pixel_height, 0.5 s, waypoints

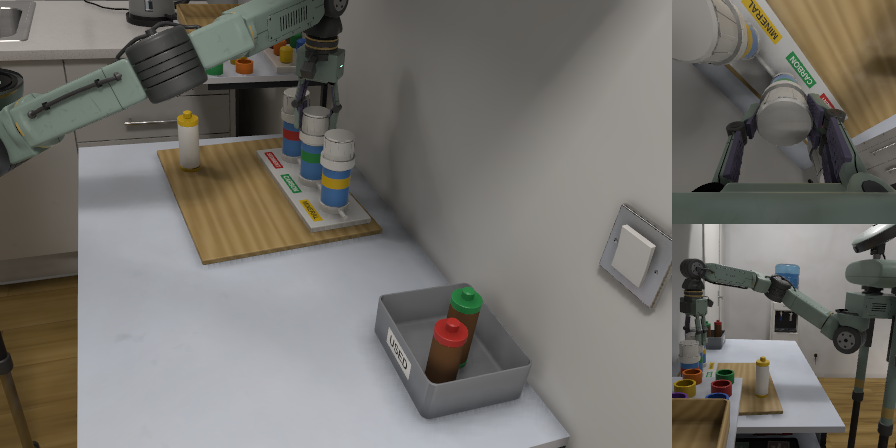R -1 485 1166, 0 100 0, -95 0 31, 56. Base. Camera 652, 4 53 85, 100 -8 0

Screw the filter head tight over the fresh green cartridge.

R315119167500500500512 B500500500
